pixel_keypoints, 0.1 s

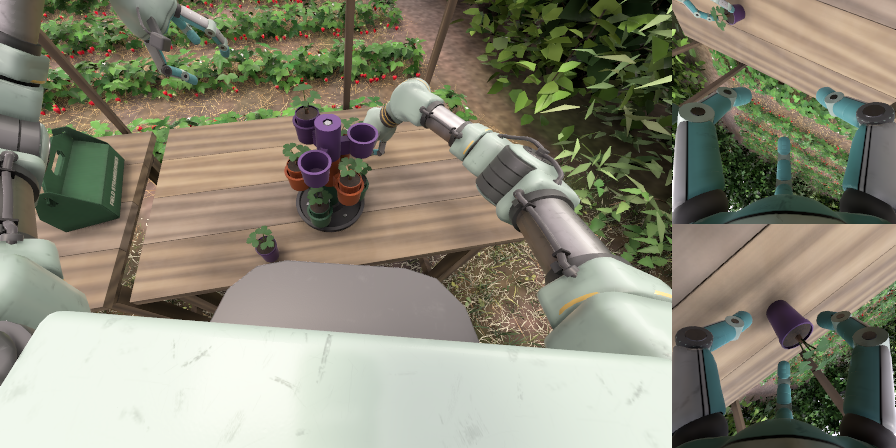R 82 -266 775, -36 5 93, -53 -83 -16, 82, tips 0 -49 147, 42 25 147, -42 24 147. L -265 -334 493, 29 8 96, -50 86 8, 81, tips 0 49 146, 42 -24 146, -42 -24 147. Base. Camera 612, 0 -49 -87

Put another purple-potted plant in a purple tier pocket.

R541351527531397524514351523t500501500i500500500m500500500 L303162499354284500379210499t500500500i500500500m499500500 B500500500
